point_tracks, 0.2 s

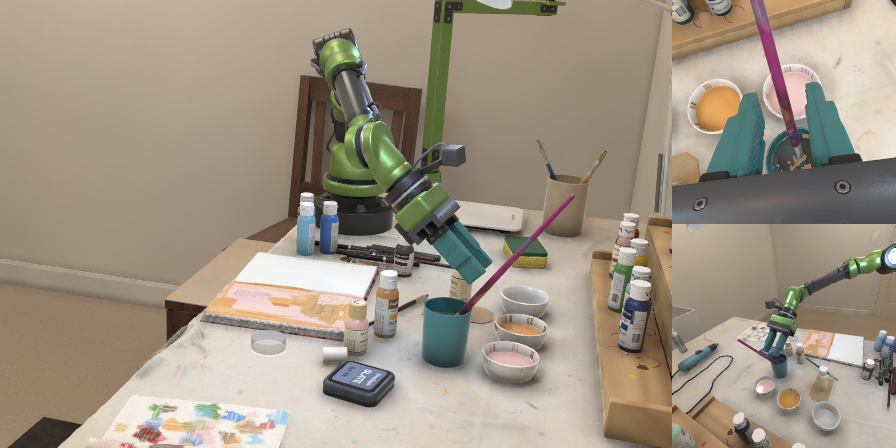R 189 58 1115, 65 75 -7, -37 24 -90, 34. Camera 527, 5 -95 -30
0: (416.0, 198.9, 1.123)
1: (479.1, 260.0, 1.139)
2: (470.3, 271.5, 1.091)

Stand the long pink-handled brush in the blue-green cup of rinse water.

0: (403.5, 178.2, 1.123)
1: (470.1, 236.0, 1.156)
2: (453.8, 254.5, 1.072)
